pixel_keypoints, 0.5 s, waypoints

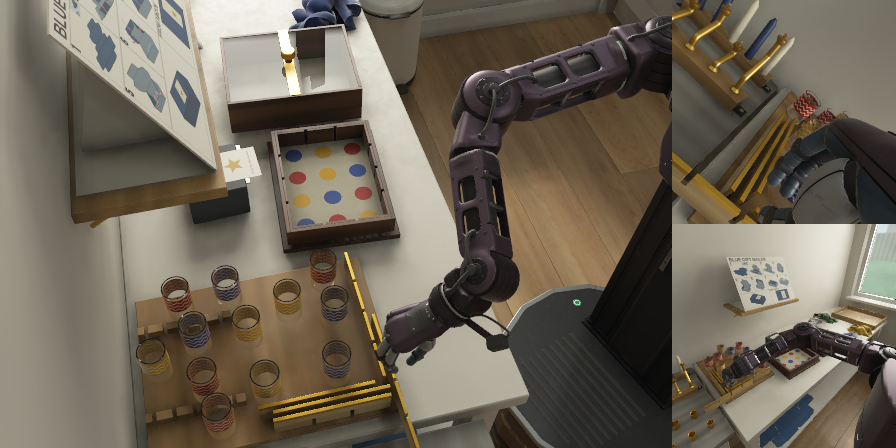R 98 205 1096, -11 63 77, -96 15 -25, 15, tips 13 26 104, 20 53 105, 5 53 105, -8 34 56, -18 33 50. Base. Camera 1102, 0 -61 -79

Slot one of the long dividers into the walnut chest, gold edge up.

R582703502582756503558765503t500500500i500500500r500500500l500500500 B500500500
